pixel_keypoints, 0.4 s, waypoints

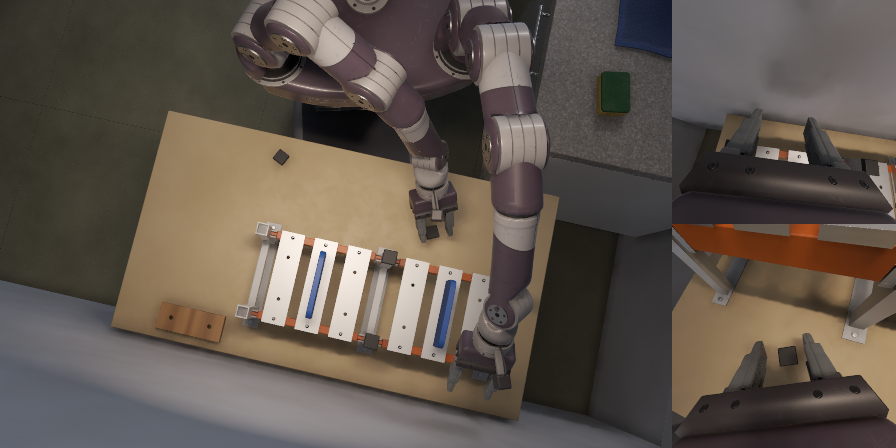R 225 18 1476, 16 72 68, -97 24 -3, 52. L 251 305 1223, -16 76 63, -97 -22 2, 59. Base. Camera 1522, 0 -13 -99

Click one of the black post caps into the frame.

R592455518610507517580518517 L651679500 B500500500
